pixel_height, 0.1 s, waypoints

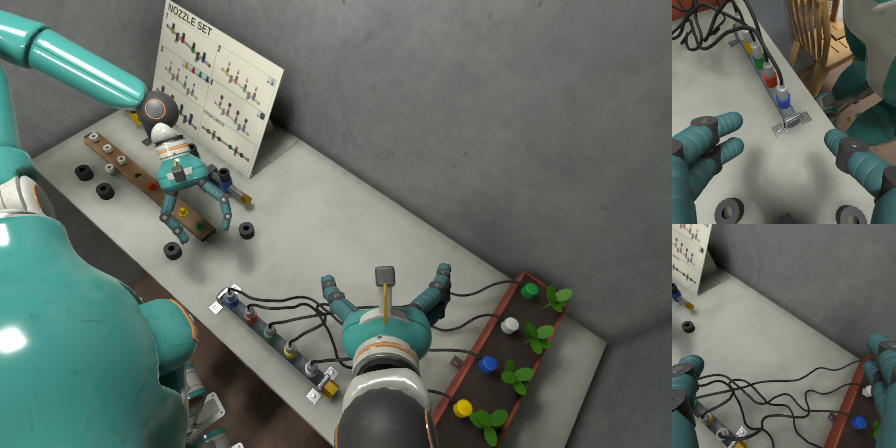R 96 459 210, 16 58 80, 97 -22 -3, 126, tips 0 -75 146, 12 74 147, -12 74 147. L -214 684 416, 33 68 -66, -92 9 -37, 65, tips 0 42 146, 12 -41 147, -12 -41 147. Base. Camera 850, 6 84 54, 100 -7 0

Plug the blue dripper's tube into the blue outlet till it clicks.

R384282390500500500500 L202225169499500500501t500500500i500499500m500500500 B500500500
